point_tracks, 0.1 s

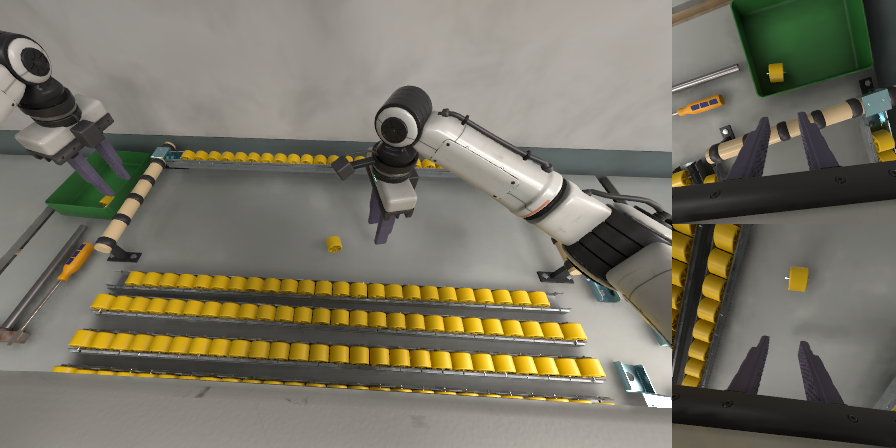R 88 10 558, 0 58 81, -17 -80 57, 42. L -488 -92 579, -15 54 83, 24 -80 56, 40. Base. Head 3 54. Camera 525, 0 -58 -81
0: (385.6, 188.6, 0.460)
1: (380.5, 239.9, 0.540)
2: (372.9, 216.2, 0.575)
10: (76.6, 137.0, 0.479)
11: (122.6, 171.7, 0.596)
12: (103.3, 191.0, 0.562)
base: (0.000, 0.000, 0.000)
head: (0.050, 0.949)

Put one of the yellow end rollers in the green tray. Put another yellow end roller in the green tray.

0: (418.1, 189.5, 0.457)
1: (407.8, 240.9, 0.537)
2: (399.1, 216.9, 0.573)
10: (103.7, 139.6, 0.471)
11: (145.4, 174.9, 0.587)
12: (128.5, 194.9, 0.553)
head: (0.052, 0.949)
